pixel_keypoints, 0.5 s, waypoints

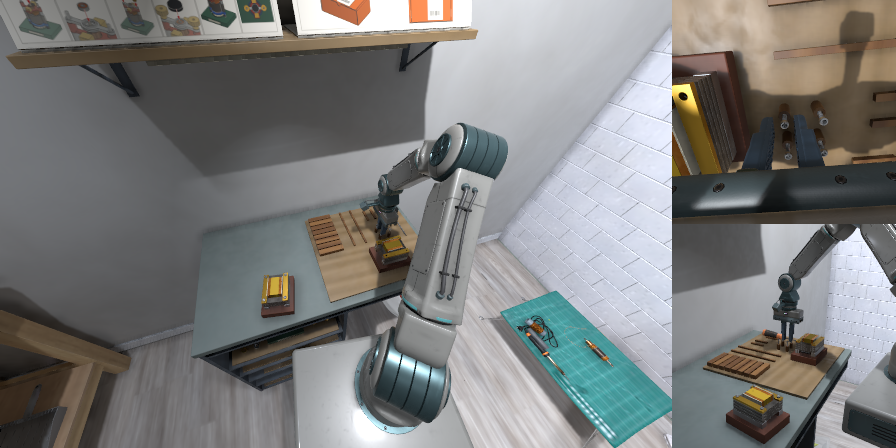R 183 21 905, 0 68 73, -30 -70 65, 19. Base. Camera 748, 0 -68 -73

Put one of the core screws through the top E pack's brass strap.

R549477509 B500500500
